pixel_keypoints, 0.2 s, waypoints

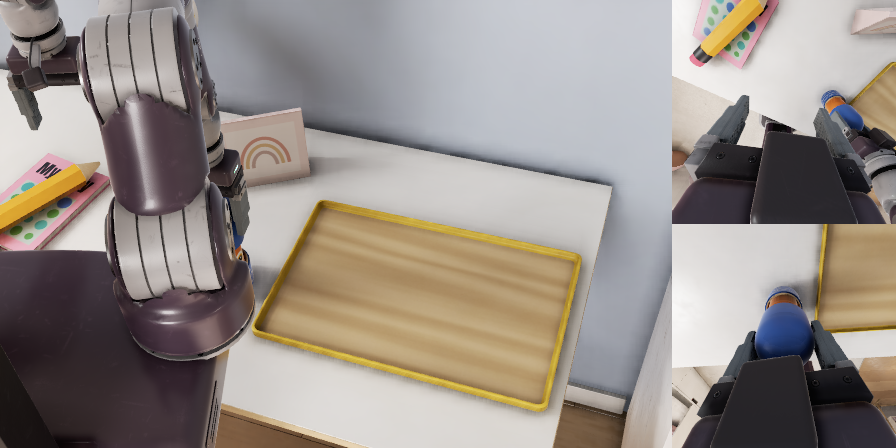R -177 -7 1283, 6 70 71, 97 13 -21, 75. L -383 -154 1259, 7 69 72, 100 -2 -8, 94. Base. Camera 1053, -7 -69 -72

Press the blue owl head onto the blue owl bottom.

R367409508354494507407505509 L209236500273338500197341500
